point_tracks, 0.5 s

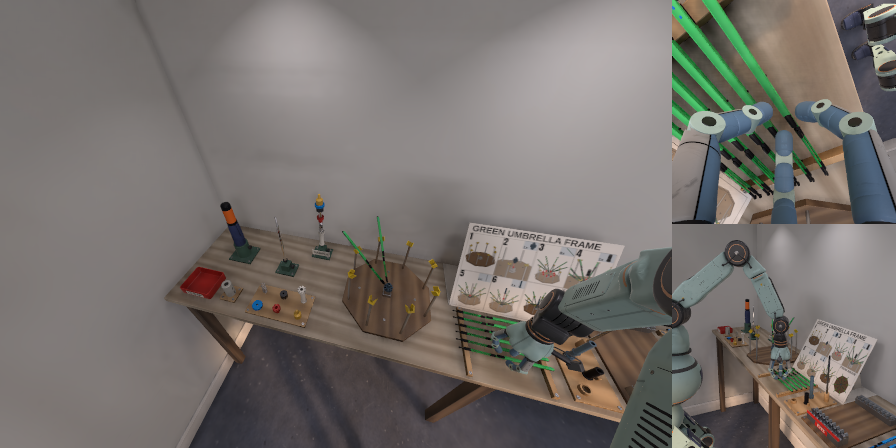R 494 375 644, 0 75 66, -96 19 -20, 25, tips 0 -21 146, 18 10 147, -18 10 147. Base. Camera 740, 0 -75 -67
0: (531.0, 336.4, 0.564)
1: (513.3, 351.2, 0.649)
2: (500.6, 356.0, 0.639)
3: (0.000, -0.021, 0.146)
4: (0.018, 0.010, 0.147)
5: (-0.018, 0.010, 0.147)
base: (0.000, 0.000, 0.000)

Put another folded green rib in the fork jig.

0: (528.4, 339.5, 0.571)
1: (511.2, 353.8, 0.656)
2: (498.5, 358.6, 0.646)
4: (0.018, 0.010, 0.146)
5: (-0.018, 0.011, 0.146)
